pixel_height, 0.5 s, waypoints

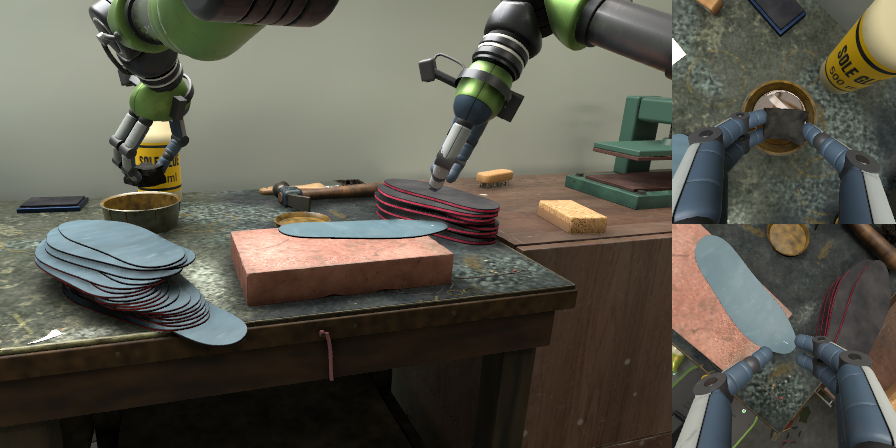R 143 139 685, -27 91 32, 42 -19 89, 24, tips 0 -21 145, 12 20 147, -12 20 147. L -286 161 800, -34 91 23, 56 0 83, 37, tips 0 27 146, 12 -26 147, -12 -26 147. Camera 259, 1 30 96, 100 -2 0

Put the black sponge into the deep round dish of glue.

R441172120t500500500i500500500m500500500 L138168092501499501497t500498500i500501500m500502500
